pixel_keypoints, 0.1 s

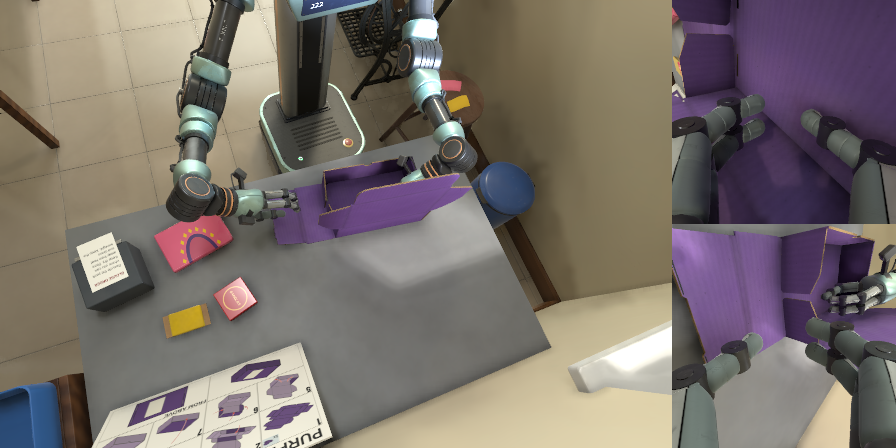R -118 -36 849, 68 6 73, 69 -38 -61, 36, tips 0 -27 145, 12 26 147, -12 26 147. L 119 -41 947, -71 52 47, 54 -2 84, 30, tips 0 23 144, 12 -24 146, -12 -24 146. Base. Camera 895, 11 -33 -94

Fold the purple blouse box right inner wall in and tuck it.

R395478510435489505446477510t500503500i500500500m500500500 L578442526548479538535478508t500535502i500500500m500500500 B500500500
